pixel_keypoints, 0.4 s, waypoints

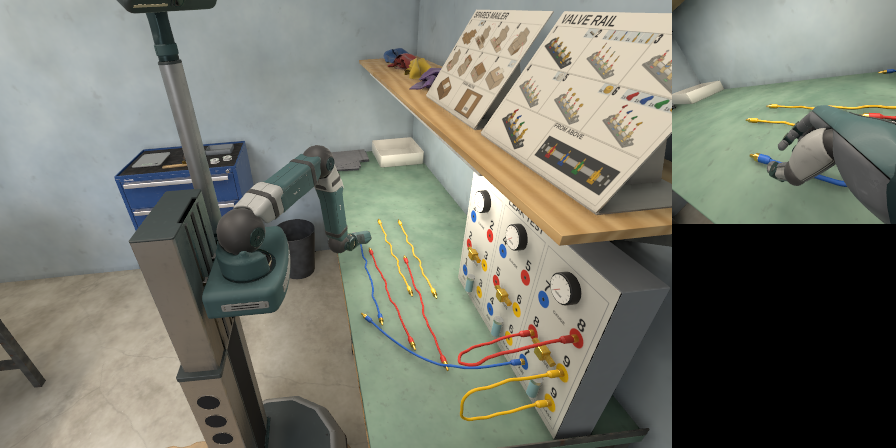R 95 58 1555, -11 9 99, 98 -14 13, 11, tips 16 28 124, 16 66 125, 6 43 74. Base. Camera 909, -6 -85 -52

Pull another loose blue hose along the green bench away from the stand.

R528522526521525524525524523t501515496i502484497m500500499 B500500500
